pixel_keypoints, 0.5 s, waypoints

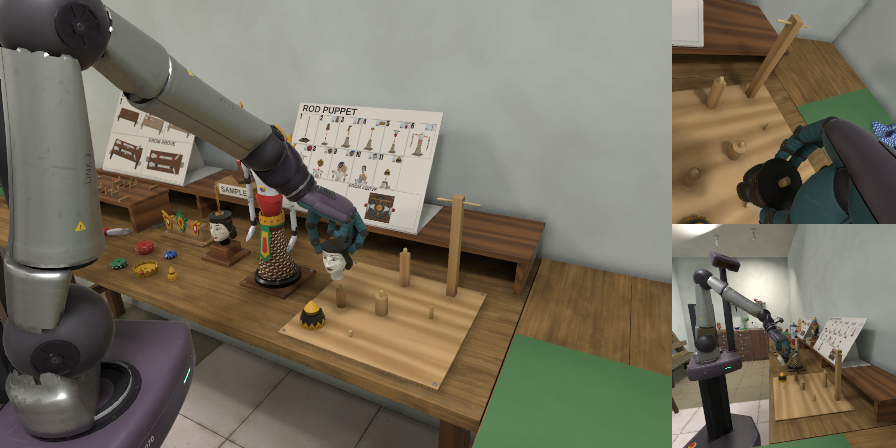R -2 41 871, 4 88 47, 100 -8 6, 44, tips 15 17 124, 24 77 125, 6 76 125, -10 42 56, -22 42 51. Base. Camera 592, -4 -91 -42

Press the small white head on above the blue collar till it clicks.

R461285526452381525478379524t502527493i498484497m500486496r500499501l500500500
